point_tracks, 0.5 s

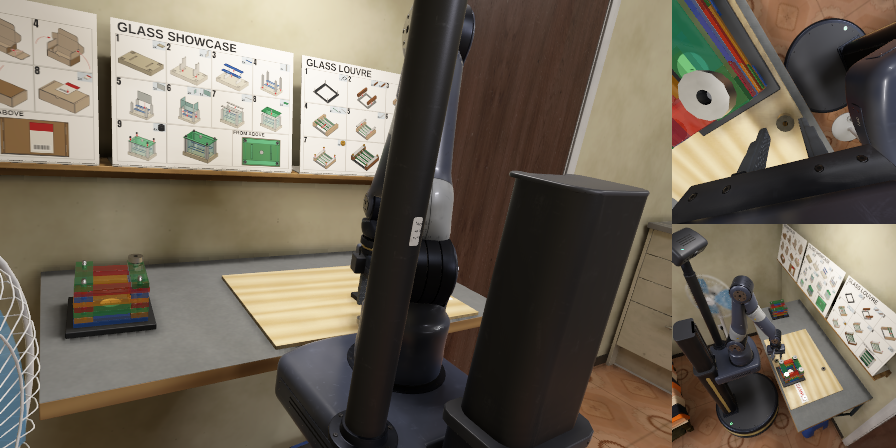R 65 174 979, -14 95 27, 27 30 -92, 43. Base. Camera 463, 14 -96 -26
0: (374.4, 251.4, 0.947)
1: (360.5, 297.2, 1.008)
2: (370.3, 310.6, 0.950)
base: (0.000, 0.000, 0.000)

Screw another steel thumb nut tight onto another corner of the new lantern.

0: (372.9, 254.9, 0.948)
1: (359.1, 300.4, 1.008)
2: (368.8, 314.0, 0.951)
